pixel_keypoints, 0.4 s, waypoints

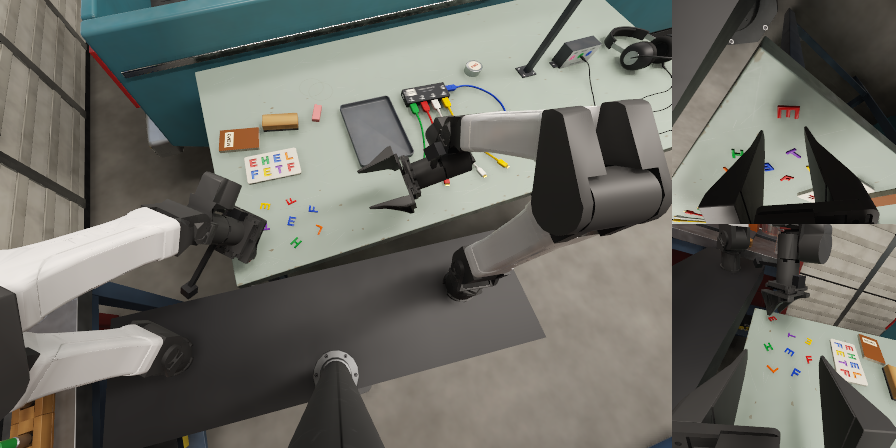R 66 -71 563, -91 33 26, -29 -94 20, 75. L -214 67 668, 20 12 97, -89 -40 23, 42. Camera 682, 0 -39 -92

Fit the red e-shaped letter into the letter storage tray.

L379542506399533505420553506
